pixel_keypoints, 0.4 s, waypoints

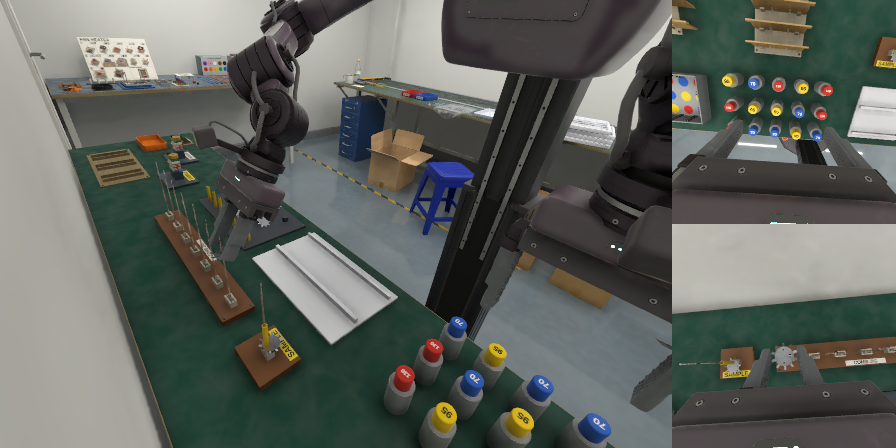R -173 33 467, -45 88 17, -65 -45 62, 35. L 195 98 264, -6 84 55, -65 -45 61, 110. Base. Camera 430, 6 -84 -54

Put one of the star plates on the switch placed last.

R423479572399586579389565558 L806496500 B500500500
